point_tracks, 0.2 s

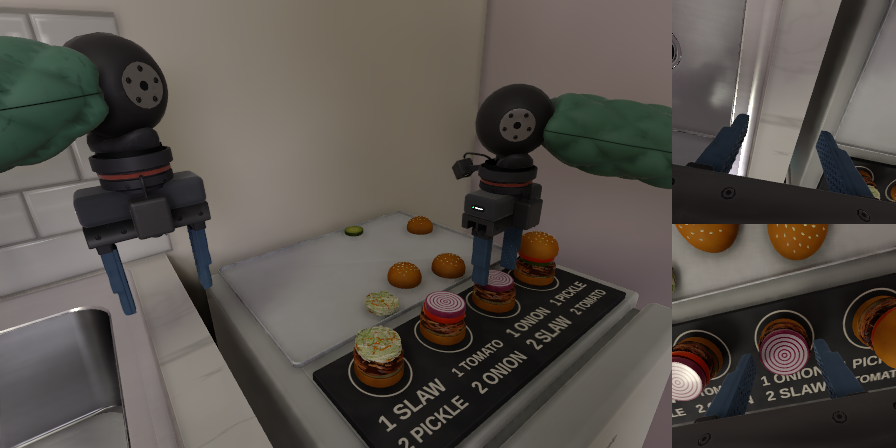R 233 64 521, 6 93 37, 82 -25 51, 59. L -187 71 395, 6 93 37, 82 -26 51, 69. Base. Camera 337, -5 -93 -37
0: (503.6, 188.1, 0.477)
1: (477.3, 275.7, 0.501)
2: (509.2, 258.6, 0.542)
10: (138.6, 182.3, 0.351)
11: (207.2, 273.8, 0.418)
12: (121.8, 301.7, 0.372)
base: (0.000, 0.000, 0.000)

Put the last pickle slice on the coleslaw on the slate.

0: (485.0, 171.8, 0.496)
1: (460.4, 256.9, 0.521)
2: (492.4, 241.8, 0.561)
10: (138.6, 182.1, 0.350)
11: (207.4, 273.6, 0.417)
12: (121.9, 301.6, 0.372)
